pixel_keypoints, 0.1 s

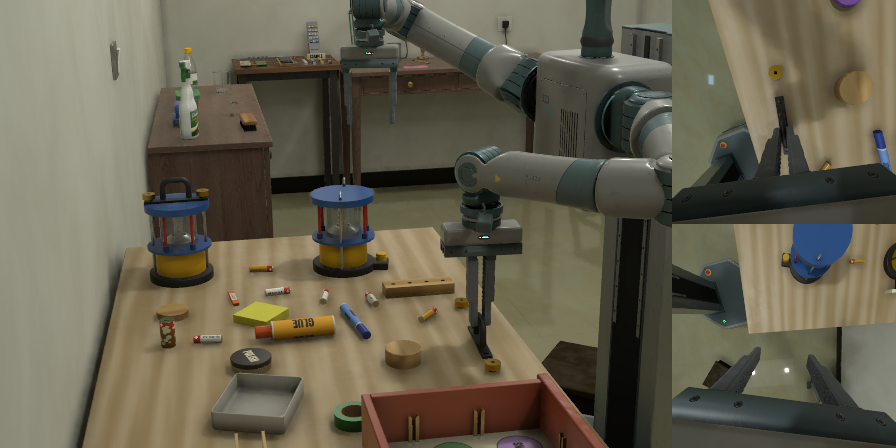R 80 -242 2202, 3 96 29, -100 0 9, 85. L 245 159 1636, 3 95 30, -100 5 -5, 11. Base. Camera 688, -3 -96 -30

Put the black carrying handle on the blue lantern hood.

R533263500 L643535500636635500647635499
